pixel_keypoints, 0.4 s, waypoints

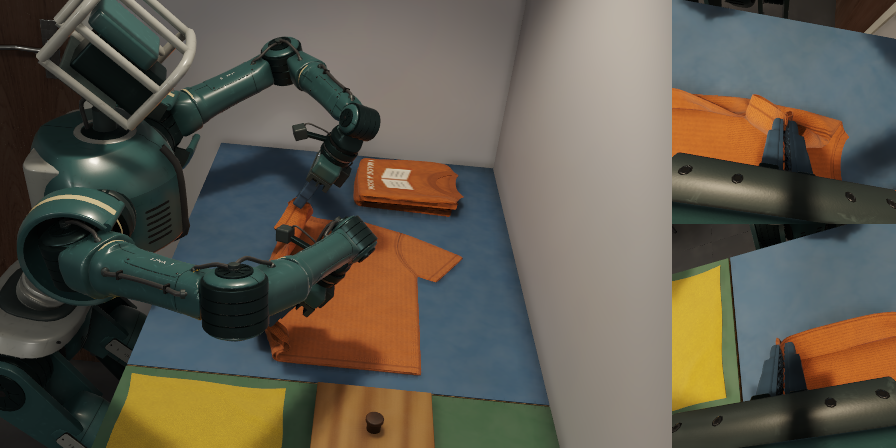R -110 156 1367, -66 63 41, 5 -50 86, 4. L -69 -48 1593, -54 67 50, 16 -50 85, 4. Base. Camera 1708, 8 -85 -51

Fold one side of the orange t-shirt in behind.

R493586504441646503443636500 L517418500482470501479477505
